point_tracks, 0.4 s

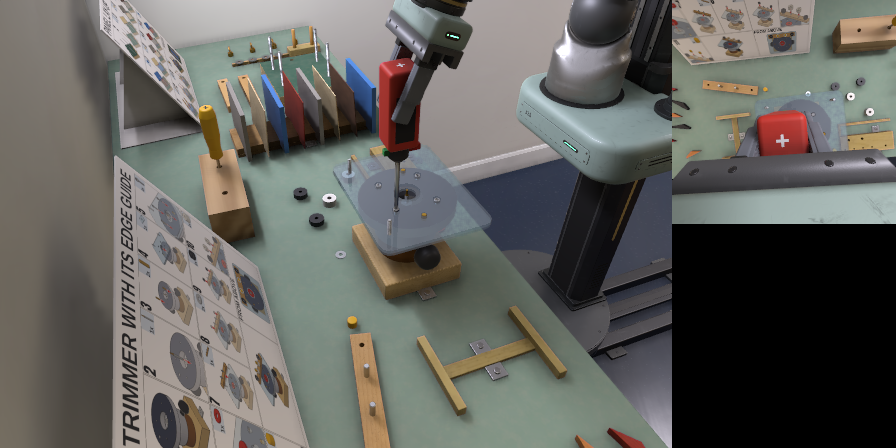R 73 -149 661, -32 78 53, -29 -62 73, 42. Base. Camera 641, -5 -75 -66
0: (434.6, 5.5, 0.598)
1: (403.5, 114.2, 0.639)
2: (384.9, 91.6, 0.684)
base: (0.000, 0.000, 0.000)

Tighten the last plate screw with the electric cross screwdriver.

0: (433.9, 14.6, 0.603)
1: (402.2, 119.9, 0.648)
2: (386.7, 100.6, 0.686)
